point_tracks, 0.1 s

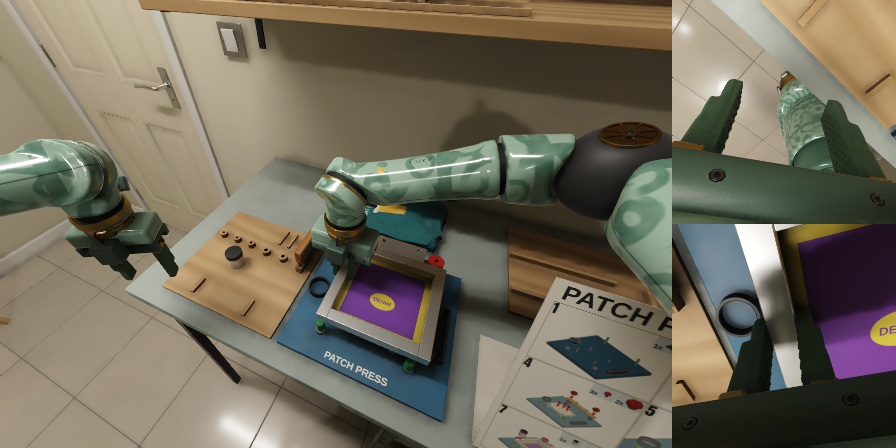R 16 95 543, 1 71 70, 91 28 -29, 20. L -332 83 480, -1 70 71, 99 -7 8, 63. Base. Camera 549, 0 -71 -71
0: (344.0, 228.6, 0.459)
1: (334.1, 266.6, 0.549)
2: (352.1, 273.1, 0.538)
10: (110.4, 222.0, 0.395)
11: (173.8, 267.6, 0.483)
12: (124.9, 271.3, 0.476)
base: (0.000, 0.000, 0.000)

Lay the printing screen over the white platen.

0: (341.1, 228.5, 0.461)
1: (336.4, 268.0, 0.549)
2: (345.5, 271.2, 0.543)
10: (110.3, 222.0, 0.394)
11: (173.8, 267.6, 0.483)
12: (124.9, 271.3, 0.476)
